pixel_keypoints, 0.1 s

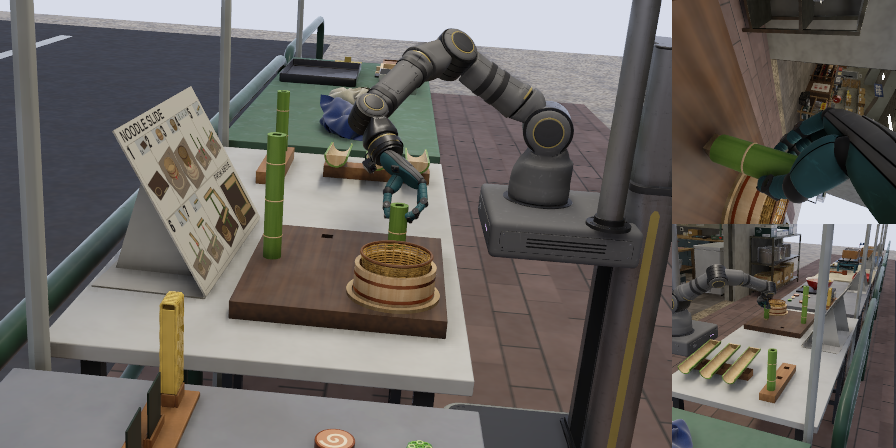R 112 -17 1540, -27 87 -42, 95 17 -26, 26, tips 14 20 105, 17 59 105, 3 57 106. Base. Camera 582, 6 -95 -32

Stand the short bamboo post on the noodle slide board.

R577408502553491501570495504t501512498i500492498m500497499
